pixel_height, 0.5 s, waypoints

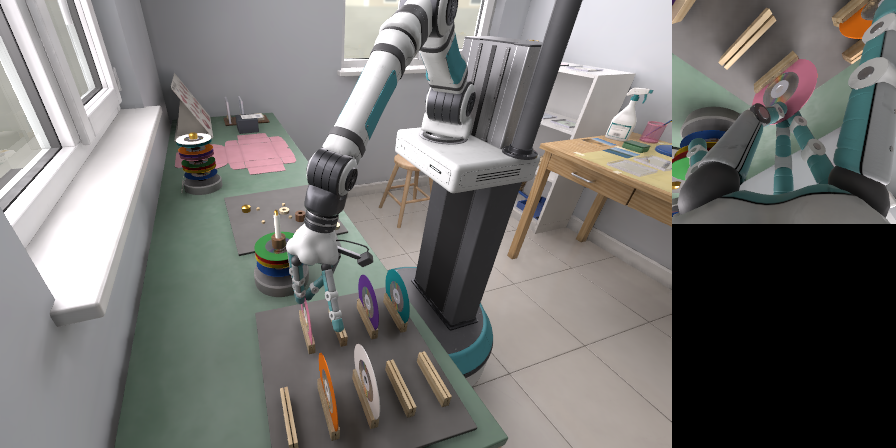R -55 482 496, -21 97 -16, -94 -24 -25, 1, tips 0 -7 148, 111 -36 131, 7 7 151, -6 6 151, -113 -37 129. Base. Camera 606, 1 54 84, 100 -2 0

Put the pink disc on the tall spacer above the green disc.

R303285143500500500499t500512490i491503508m490489487r511487488l511504509 B500500500
